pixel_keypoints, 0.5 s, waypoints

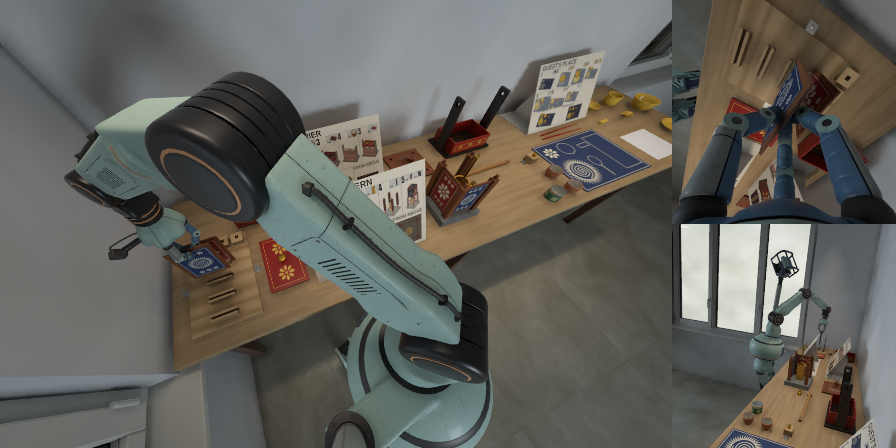R -381 71 594, 3 58 81, -37 -75 55, 2, tips 0 -11 147, 6 5 146, -6 5 146. Base. Head -32 57. Camera 1550, 0 -54 -84

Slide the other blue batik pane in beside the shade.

R312433319345493360346485353t500511495i490492493m510492493 B500500500 E500500
